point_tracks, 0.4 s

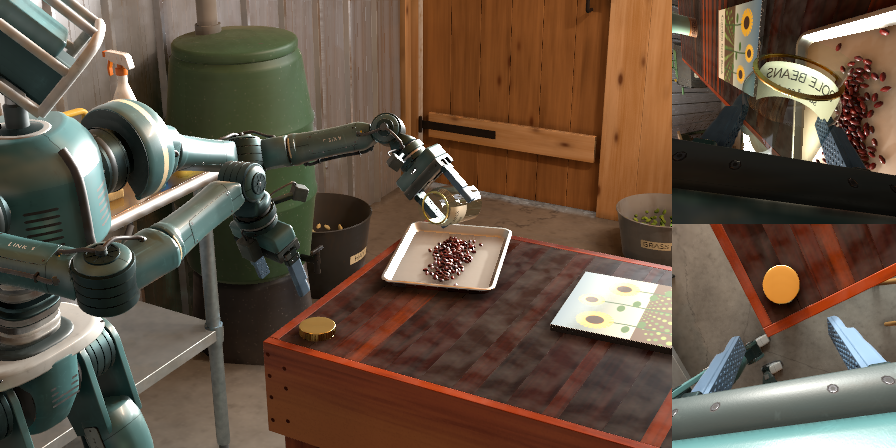R -91 92 1769, 27 76 59, 70 26 -66, 91. L 233 -29 2044, 62 76 -20, -51 59 63, 73. Camera 903, -3 -92 -39
0: (258.5, 223.4, 1.698)
1: (259.6, 268.0, 1.806)
2: (303.4, 287.6, 1.732)
10: (415.3, 162.0, 2.069)
11: (440.9, 222.0, 2.073)
12: (468.7, 193.5, 2.015)

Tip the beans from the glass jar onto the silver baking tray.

0: (258.3, 223.4, 1.698)
1: (259.5, 268.0, 1.805)
2: (303.2, 287.6, 1.732)
10: (419.9, 175.6, 2.010)
11: (427.5, 239.4, 1.975)
12: (462.7, 215.6, 1.941)
